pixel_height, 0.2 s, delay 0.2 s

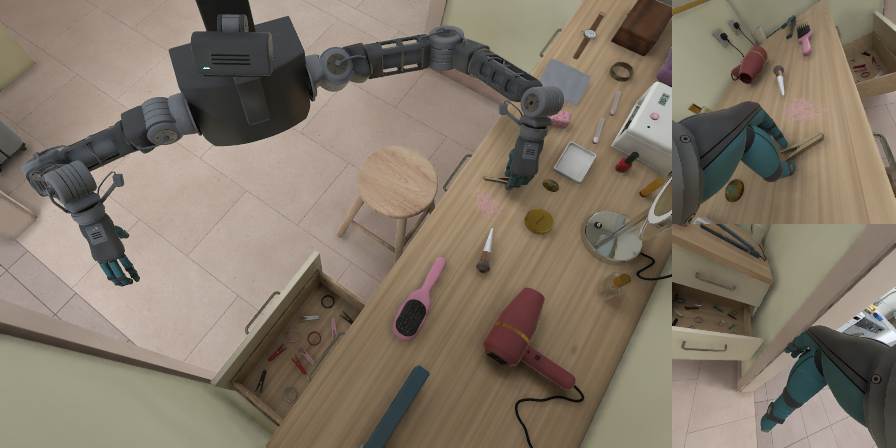R -511 987 349, 0 100 0, 34 0 -94, 96, tips 15 -12 123, 21 106 124, 4 106 125, -13 107 122. L 447 1061 590, 0 100 0, 14 0 99, 14, tips 15 -27 124, 16 -67 125, 6 -43 72, -10 -40 64. Base. Camera 1489, -2 92 40, 100 2 0

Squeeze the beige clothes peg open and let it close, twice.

L507178428500500500495t501496501i500504501m500500501r500500502 B500500500
